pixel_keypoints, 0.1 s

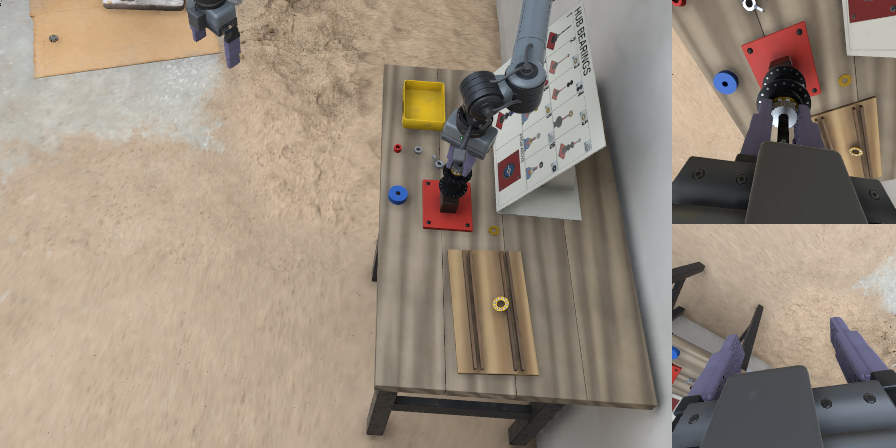R -245 -362 1472, -5 54 84, -72 -61 35, 94. L 256 -123 1489, -5 54 84, 84 48 -26, 26. Base. Camera 2153, 5 -54 -84

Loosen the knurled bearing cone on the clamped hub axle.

R374165500 L634354500627413503617407497 B500500500
